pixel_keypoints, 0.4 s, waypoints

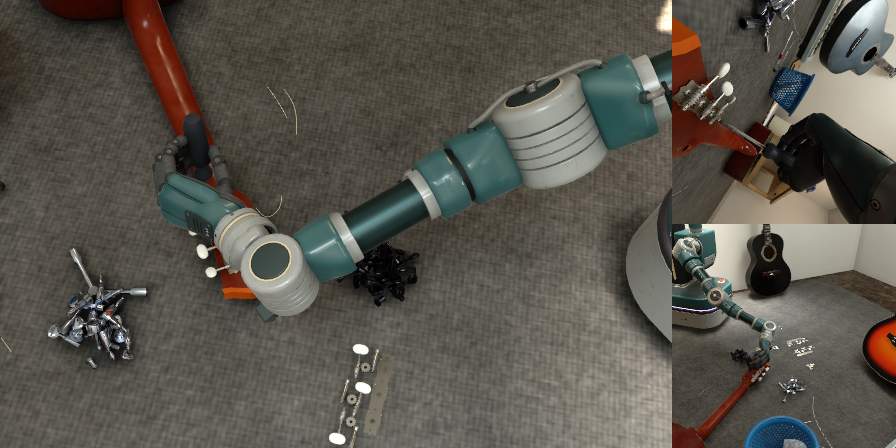R -170 -79 999, -3 -75 66, -100 3 -2, 19, tips 4 28 123, 21 60 125, 4 63 126, -12 63 124, -28 60 109. Camera 1004, 8 -46 -88

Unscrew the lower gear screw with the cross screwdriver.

R355516503372407503353407503t503523493i499490497m501494498r500495498l500500500
